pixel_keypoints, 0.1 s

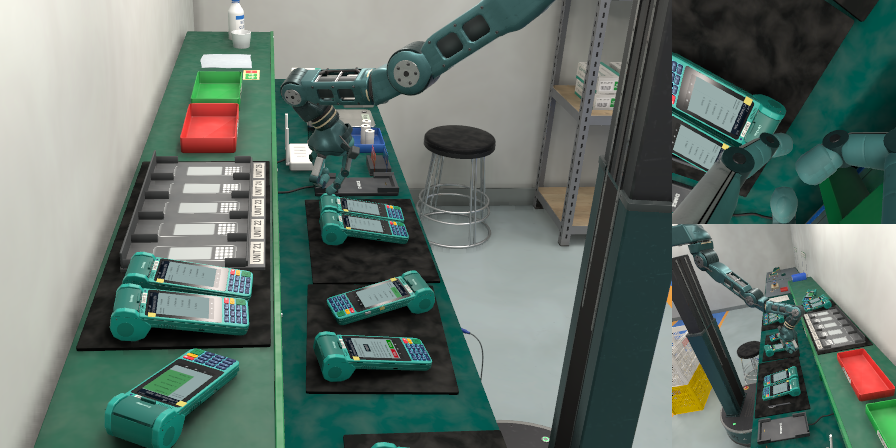R -15 -79 1835, -4 89 46, -100 -2 -5, 9, tips 0 0 153, 17 10 113, -17 10 113. Base. Camera 906, 3 -90 -44

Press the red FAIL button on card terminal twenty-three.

R513380520515450525500451520t500500500i500500500m500500500
